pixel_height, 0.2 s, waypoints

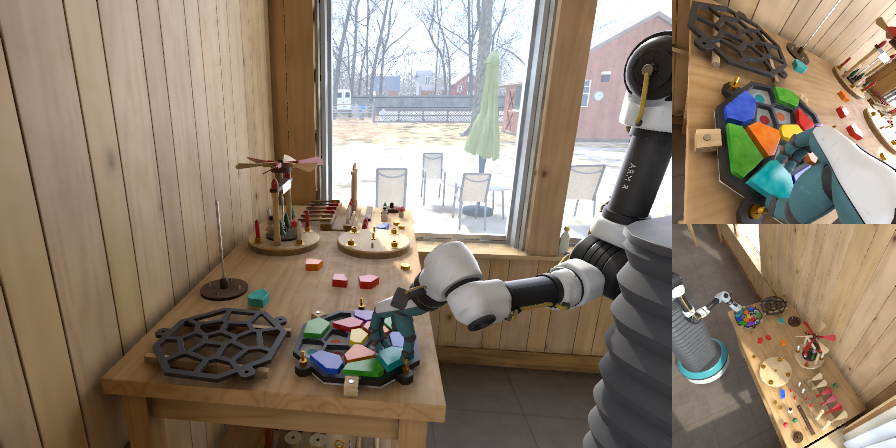R 105 454 685, 0 100 0, -65 0 76, 36, tips 15 19 124, 24 72 125, 6 68 125, -10 42 56, -22 42 51. Base. Camera 489, 0 29 96, 100 0 0

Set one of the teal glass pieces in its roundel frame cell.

R391350033500500500485t501515497i498493499m500492498r500500500l500500500 B500500500
